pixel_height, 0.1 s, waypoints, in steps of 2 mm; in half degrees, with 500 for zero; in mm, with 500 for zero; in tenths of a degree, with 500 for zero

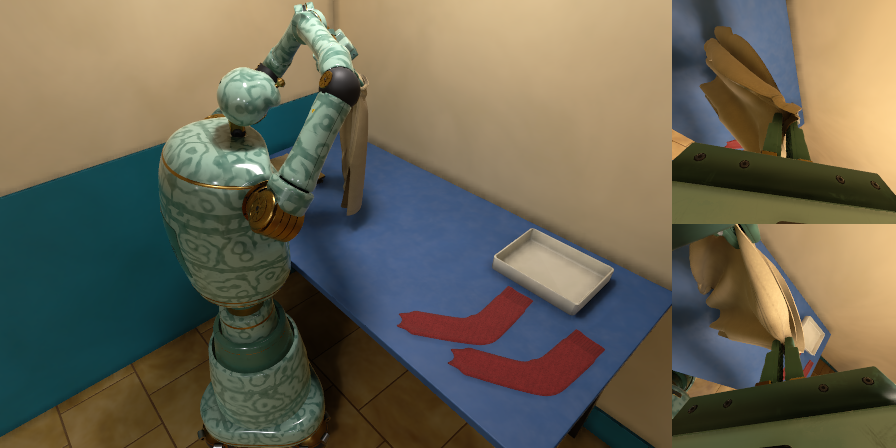R 46 455 1255, 60 79 12, 79 -61 6, 5. L 31 467 1384, 62 79 -1, 78 -61 10, 8. Base. Camera 1778, -2 61 80, 100 4 0

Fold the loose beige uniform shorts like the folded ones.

R357084661500499500495 L351072656500498500497 B500500500
